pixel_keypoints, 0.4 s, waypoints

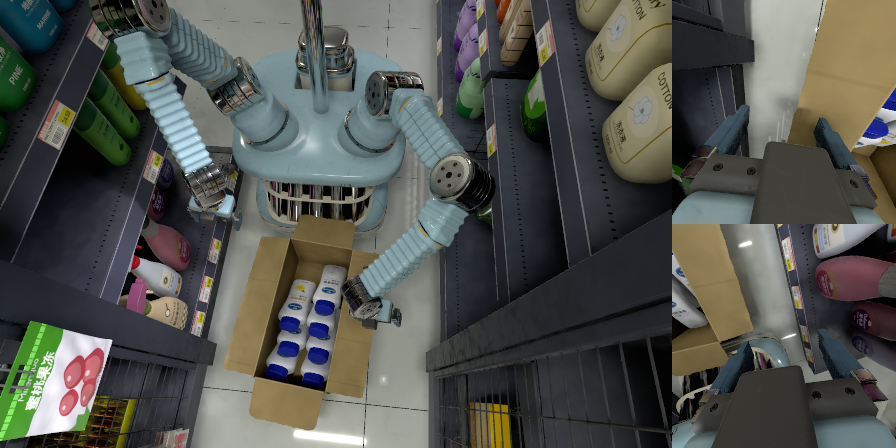R -308 -10 1027, -14 37 92, -97 -22 -6, 94. L 116 253 1054, 28 43 86, -94 -6 33, 94. Camera 1312, -3 -40 -92

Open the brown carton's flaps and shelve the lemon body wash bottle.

R376464500 L529616468517629470557639476
